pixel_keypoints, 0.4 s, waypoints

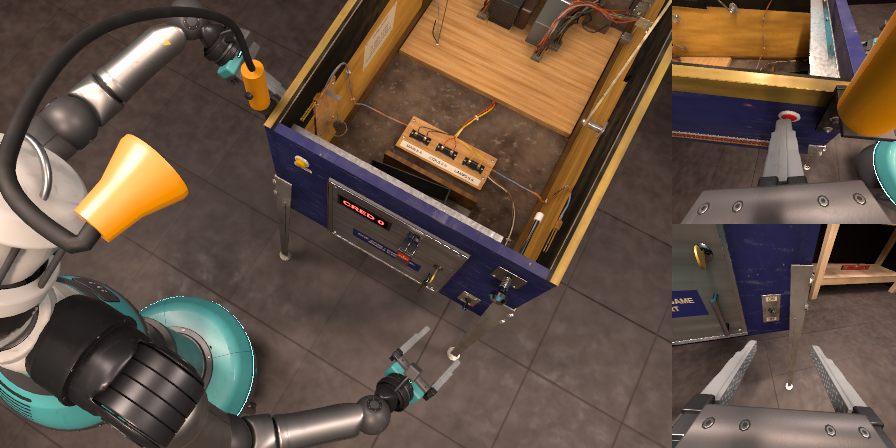R 217 262 1121, 67 -39 64, 65 72 -24, 80. L -98 -248 1049, 69 47 55, -35 88 -31, 0. Camera 1695, 1 -33 -94

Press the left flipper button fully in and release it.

R568732500585656500618711500 L391243500434320494445284506
